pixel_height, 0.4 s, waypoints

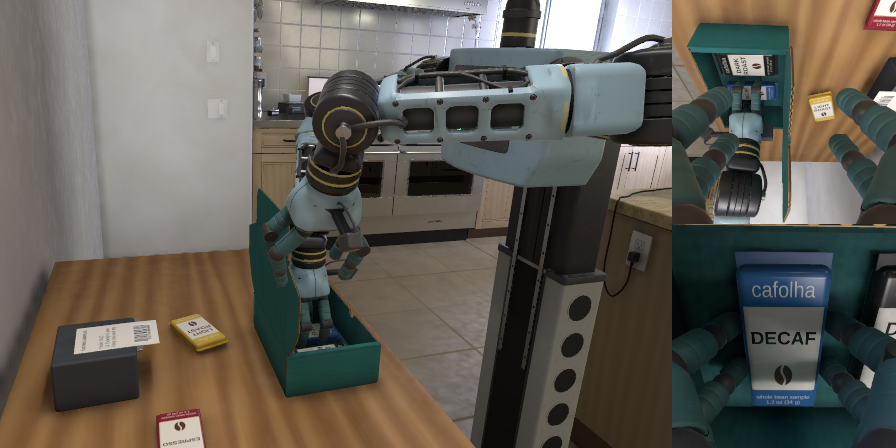R -29 466 858, 0 100 0, 37 0 -93, 51, tips 19 -34 131, 19 33 131, -19 33 131, -19 -34 131. L -19 247 636, -16 91 39, -93 0 -37, 67, tips 19 42 131, 19 -42 131, -19 -42 131, -19 42 131. Base. Camera 484, 2 29 96, 100 -5 0

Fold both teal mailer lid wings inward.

R305332018500500500515t500491500i500509500m500510500r500491500 L309263237500500500501t500500500i500500500m500500500r500501500 B500500500
